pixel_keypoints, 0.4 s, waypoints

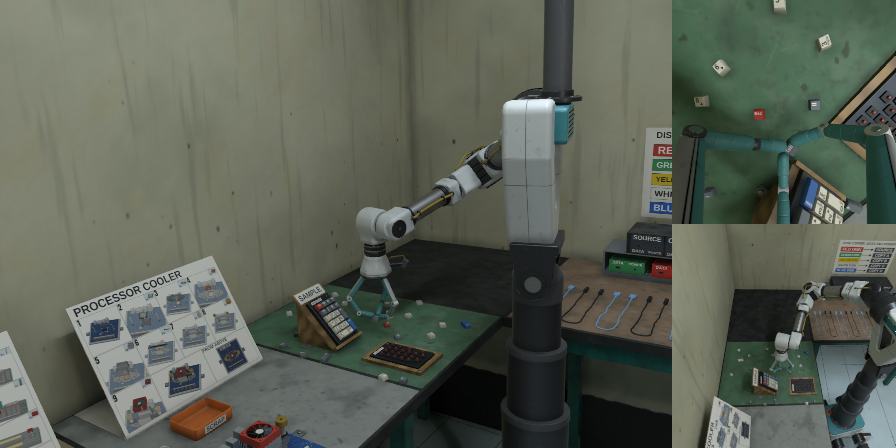R 117 278 1745, 5 97 24, -43 24 -87, 9, tips 0 -3 167, 14 7 167, -13 6 167. Base. Camera 724, -6 -97 -24

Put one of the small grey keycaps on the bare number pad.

R541596469542657468543661470t500499499i497499499m502500499 B500500500
